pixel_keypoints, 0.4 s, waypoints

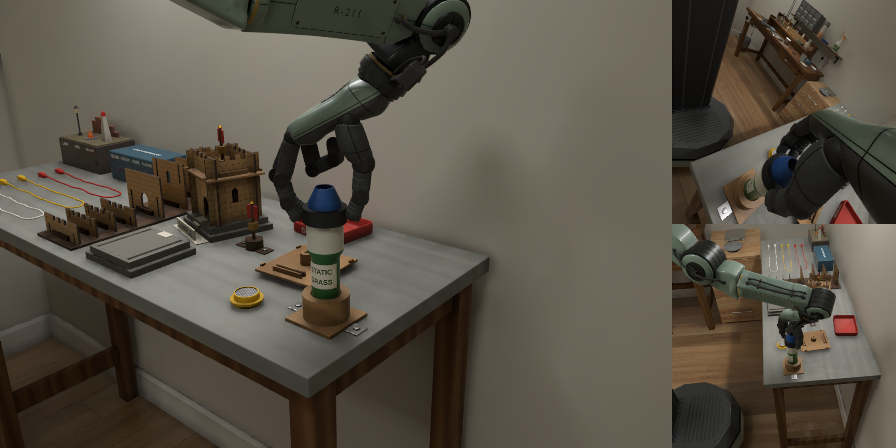R -15 -22 774, 1 94 34, -98 -6 19, 53, tips 19 19 148, 32 90 150, 8 91 150, -14 52 67. Base. Camera 405, -1 -94 -34

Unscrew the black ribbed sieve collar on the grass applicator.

R486331500521477493455468507t500493500i499509500m500508500r500497508 B500500500
